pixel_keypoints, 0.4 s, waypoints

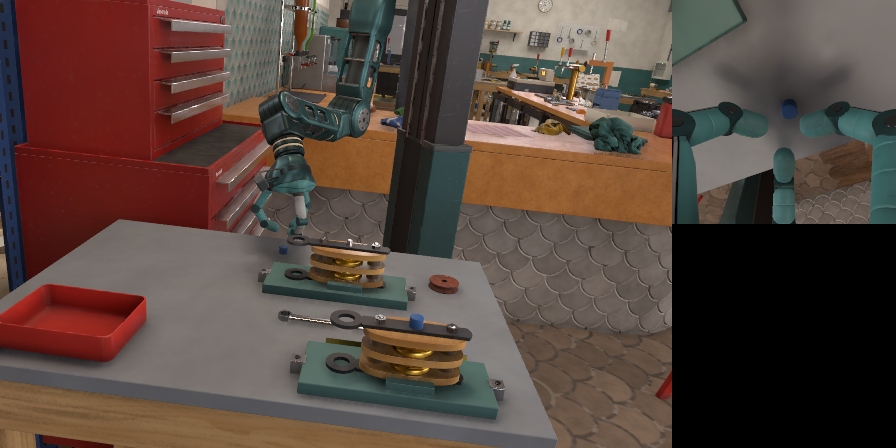R -100 17 1089, -9 94 32, -48 -33 81, 29, tips 0 -23 136, 20 12 137, -20 11 137. Base. Camera 1277, 10 -94 -33

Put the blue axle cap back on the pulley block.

R450457518452548515441533519t500499501i500500500m500500500 B500500500
